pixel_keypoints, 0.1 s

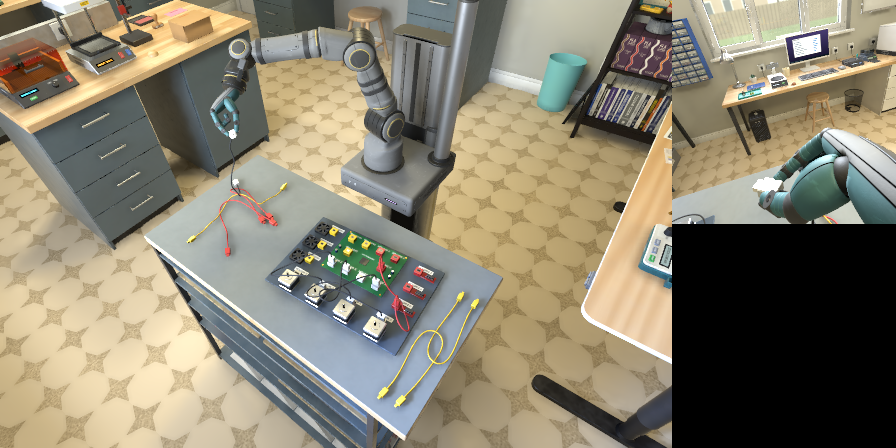R -275 -244 1062, 39 92 -4, -92 39 -6, 6, tips 15 26 104, 13 50 105, 6 38 52. Base. Camera 1758, -5 -68 -73

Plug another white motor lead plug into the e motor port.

R373289488390351483383354485t500518494i504481492m500500501
